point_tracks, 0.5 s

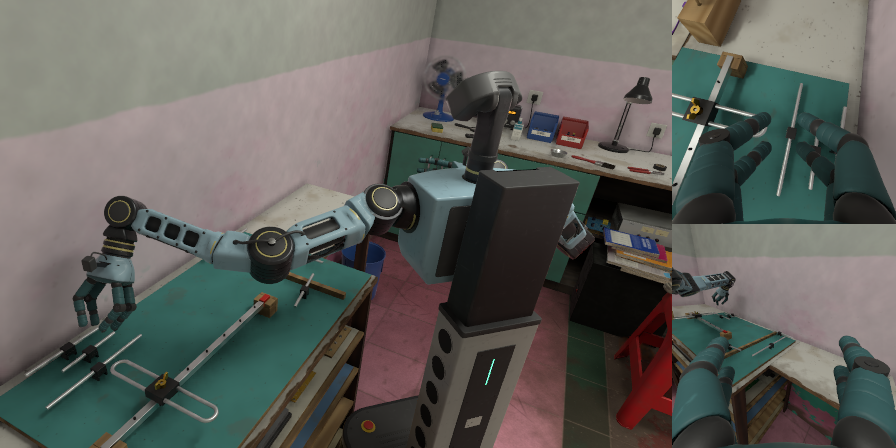R 287 -152 1459, -99 5 -13, -14 -58 81, 112, tips 19 -66 131, 19 66 131, -19 66 131, -19 -66 131. L -469 194 929, -19 97 -12, -97 -18 15, 27, tips 19 22 131, 19 -21 131, -19 -22 132, -19 22 131. Base. Camera 804, 9 -88 -47
0: (463.4, 172.9, 1.475)
1: (433.2, 185.2, 1.406)
2: (420.8, 164.4, 1.512)
3: (0.019, -0.066, 0.131)
4: (0.019, 0.066, 0.131)
5: (-0.019, 0.066, 0.131)
6: (-0.019, -0.066, 0.131)
10: (113.9, 261.2, 0.943)
11: (88.4, 318.2, 0.932)
12: (109.5, 323.0, 0.925)
13: (0.019, 0.022, 0.131)
14: (0.019, -0.021, 0.131)
15: (-0.019, -0.022, 0.132)
16: (-0.019, 0.022, 0.131)
base: (0.000, 0.000, 0.000)

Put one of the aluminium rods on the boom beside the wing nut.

0: (463.4, 173.0, 1.475)
1: (433.2, 185.2, 1.406)
2: (420.8, 164.4, 1.512)
10: (111.4, 274.9, 0.955)
11: (82.3, 331.1, 0.935)
12: (103.0, 336.4, 0.927)
13: (0.019, 0.022, 0.132)
15: (-0.019, -0.022, 0.131)
